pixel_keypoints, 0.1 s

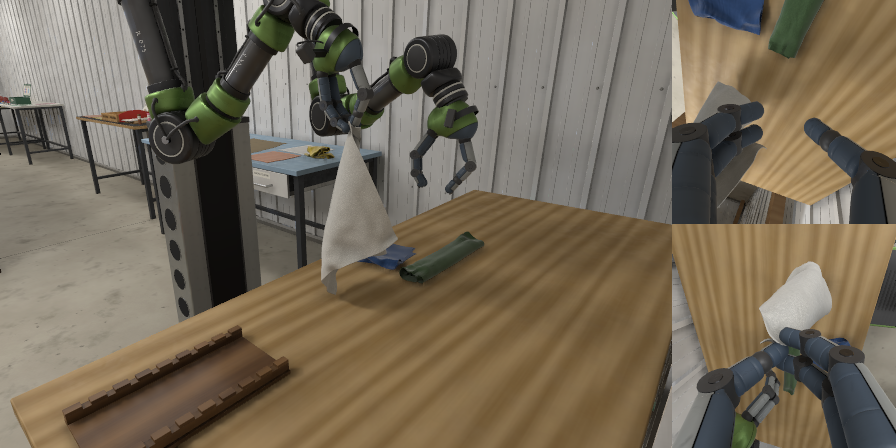R 25 -172 716, 21 96 18, -78 5 63, 0, tips 0 -5 144, 12 5 147, -12 -3 144. L 192 -79 804, -21 96 19, 90 27 -35, 36, tips 0 27 145, 12 -26 146, -12 -26 146. Base. Camera 1279, -1 -94 -34

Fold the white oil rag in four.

R499238500t500527483i500474485m500482489 L606348504604447475573436485t500502501i500498501m500499501 B500500500
